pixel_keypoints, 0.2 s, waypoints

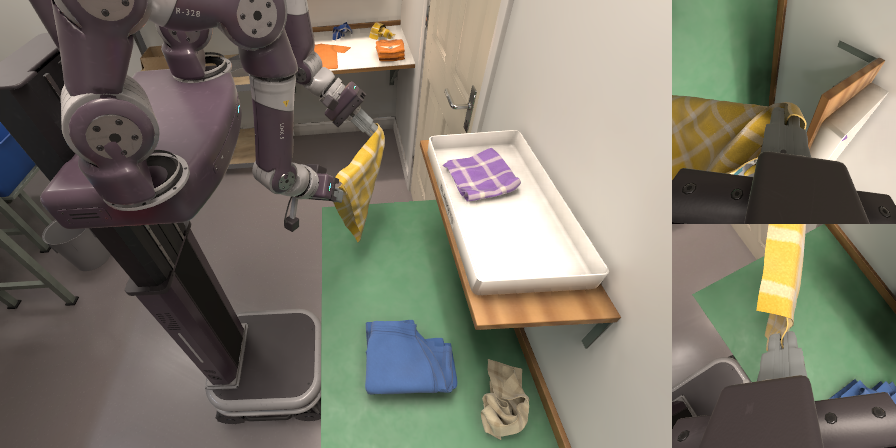R 1 -67 870, 51 13 85, 85 10 -52, 2. L 95 -235 935, 75 61 26, 63 -51 -59, 2. Base. Camera 1653, -7 -68 -73

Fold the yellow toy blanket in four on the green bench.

R470440500494456502504457498 L501311500538357503534363498 B500500500
